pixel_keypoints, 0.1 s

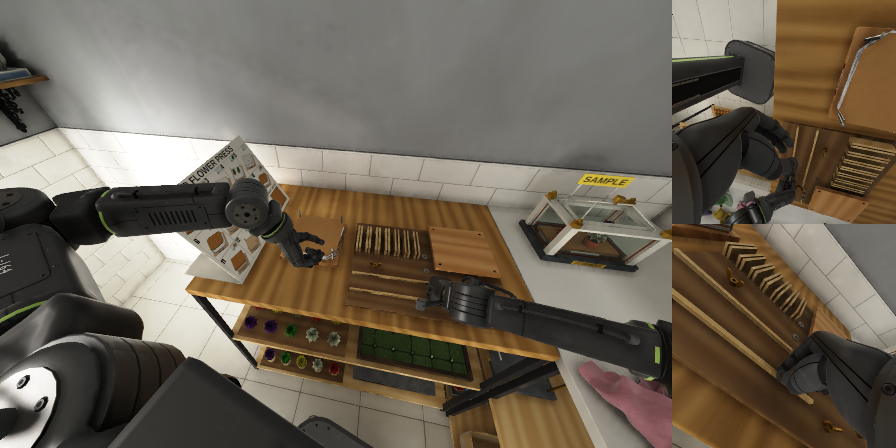R 251 204 597, 0 72 69, 19 -68 71, 0, tips 13 43 101, 13 50 107, 5 38 53, -9 35 47, -18 35 42. L -39 56 526, 78 1 62, 18 -96 -21, 13, tips 13 -26 104, 20 -52 105, 5 -53 105, -8 -34 55, -18 -33 50. Base. Head 26 43. Camera 1400, 0 -73 -68

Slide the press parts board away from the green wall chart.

R607584479592628480591617481t504519488i508464480m500500500r500500500l500500500 L434539499484522498481546501t500501500i500500500m500499500r500500500l500500500 B500500500
